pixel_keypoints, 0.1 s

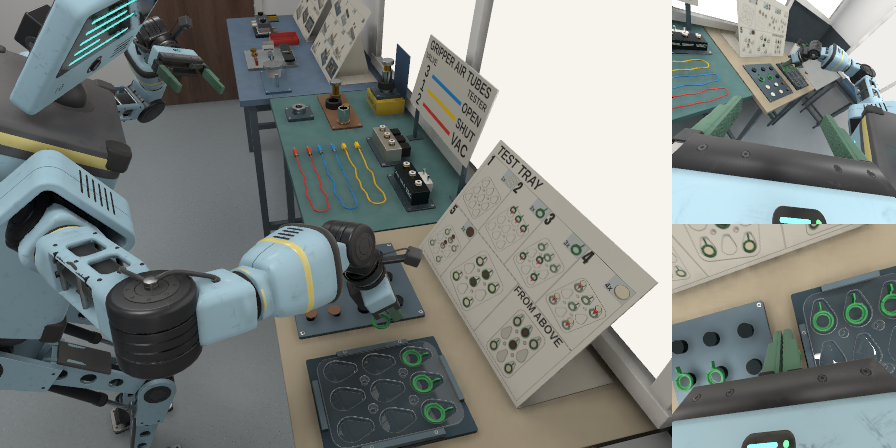R 110 162 872, 45 63 63, 19 62 -76, 1. L -313 -313 1082, 65 70 -31, -59 19 -79, 110. Base. Camera 735, 0 -78 -63

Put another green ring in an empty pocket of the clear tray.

R532615451558662453562673457 L335249500 B500500500
